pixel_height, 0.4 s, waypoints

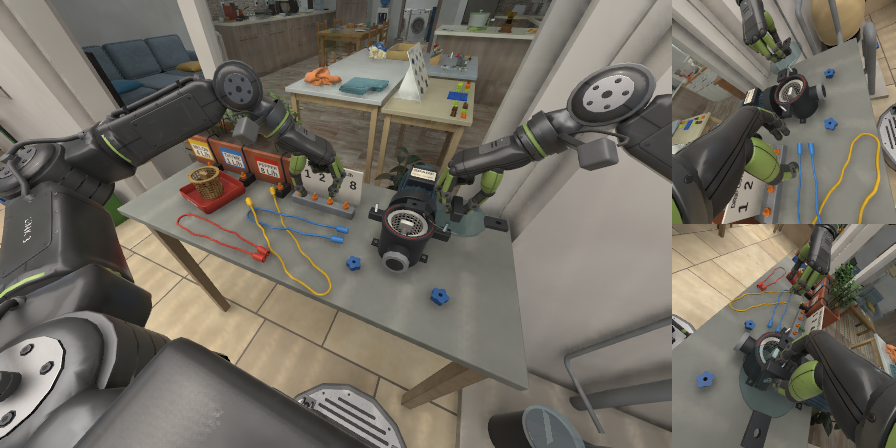R 234 289 327, 1 100 -1, -91 1 41, 13, tips 15 30 124, 24 57 125, 6 59 126, -10 43 56, -22 42 51. L -39 294 382, 1 100 0, -99 1 -11, 44, tips 15 -17 124, 23 -77 126, 6 -77 125, -10 -40 66, -22 -39 60. Base. Head 24 46. Camera 481, 0 72 69, 100 0 0

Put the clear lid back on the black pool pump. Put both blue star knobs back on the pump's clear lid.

R416196184501500501487t503517495i497489496m499494498r500500500l501499501 L316190187500500501500t500500500i500500500m500500500l500500500 B500500500
